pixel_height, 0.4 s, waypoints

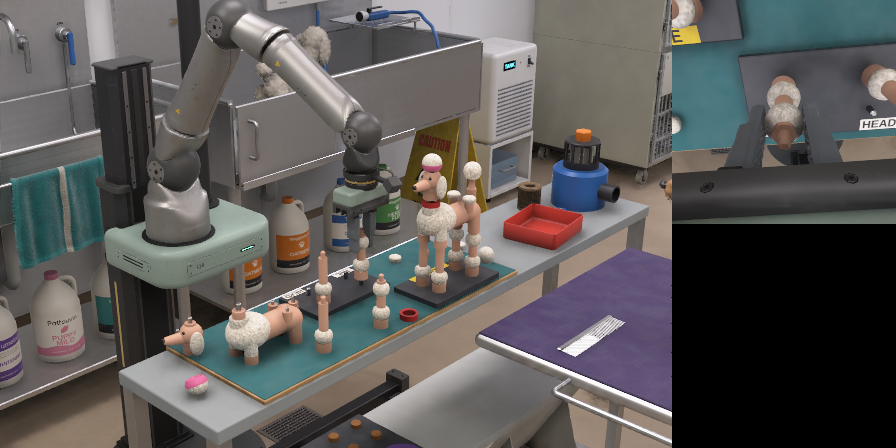R 41 753 1780, 0 100 0, -70 0 -72, 29. Base. Camera 867, 0 37 93, 100 1 0

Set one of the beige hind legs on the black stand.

R360249099500499500489 B500500500
